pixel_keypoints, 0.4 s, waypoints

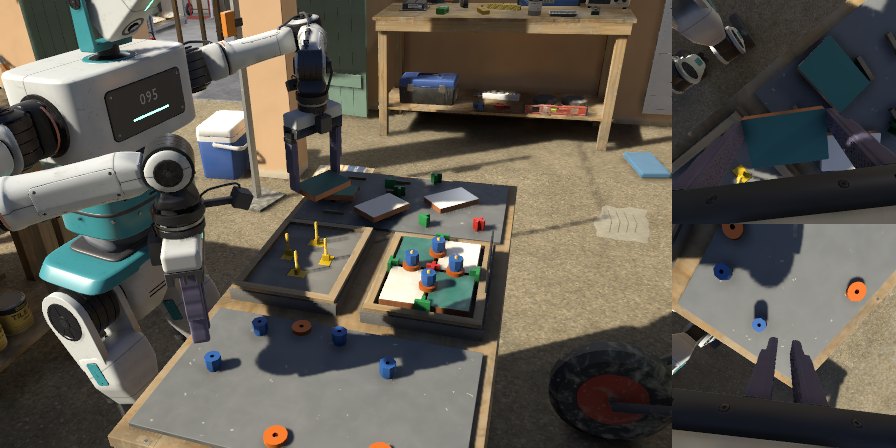R -197 151 848, 4 88 48, 19 47 -86, 18. L -47 -109 1339, 2 84 54, 74 -37 56, 109. Camera 659, -4 -87 -48

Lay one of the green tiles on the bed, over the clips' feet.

R351549500365641500365665500 L446392420462453431438489405
